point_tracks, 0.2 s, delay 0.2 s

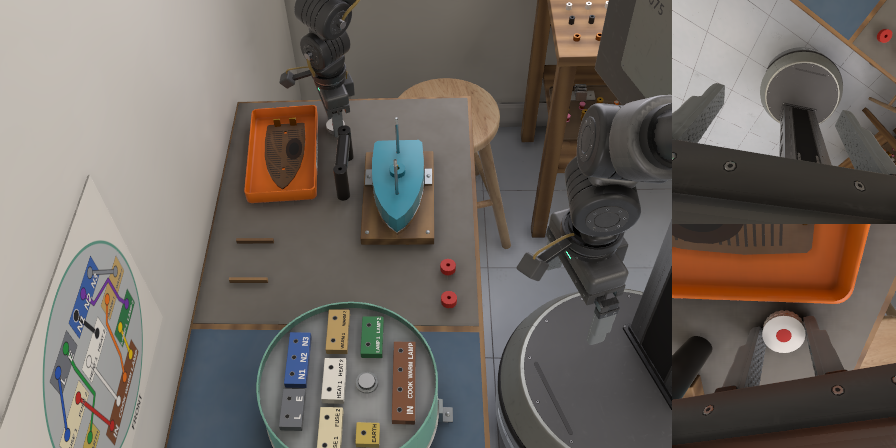R -1 -212 1646, 9 62 78, -26 -74 62, 39. L 309 95 1012, 10 62 78, -27 -74 62, 110. Base. Camera 1930, -10 -62 -78
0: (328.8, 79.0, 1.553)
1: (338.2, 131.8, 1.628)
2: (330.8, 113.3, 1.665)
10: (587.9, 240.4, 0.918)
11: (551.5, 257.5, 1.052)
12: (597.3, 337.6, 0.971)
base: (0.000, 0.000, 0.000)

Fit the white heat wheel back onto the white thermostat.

0: (328.9, 64.5, 1.514)
1: (338.3, 116.7, 1.594)
2: (331.1, 103.1, 1.621)
10: (588.0, 240.5, 0.918)
11: (551.6, 257.6, 1.052)
12: (597.3, 337.7, 0.971)
